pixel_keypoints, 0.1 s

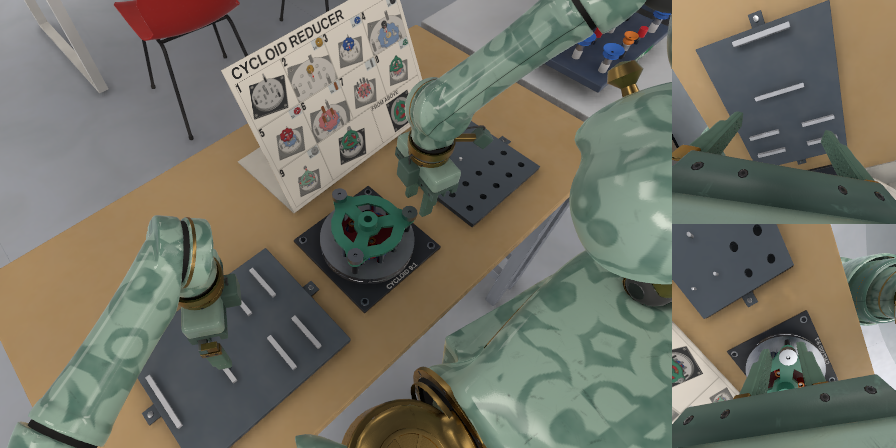R 145 -42 799, 2 55 83, 45 74 -50, 36. L -170 146 674, 1 55 83, -20 -82 54, 110. Base. Camera 754, -2 -56 -83

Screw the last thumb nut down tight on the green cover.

R616369516586416523623467505 L364592500382586500387709500 B500500500
